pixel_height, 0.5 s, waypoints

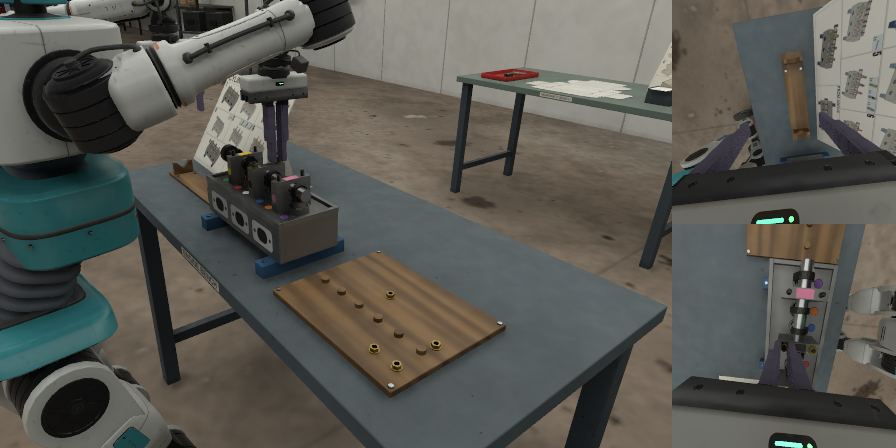R -121 325 1018, 0 100 -1, -83 -1 -55, 12. L -409 289 1278, 0 100 0, 80 0 59, 128. Base. Camera 504, 0 43 90, 100 -1 0

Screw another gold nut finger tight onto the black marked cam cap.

R276155177500634499495 L174108215500500500500
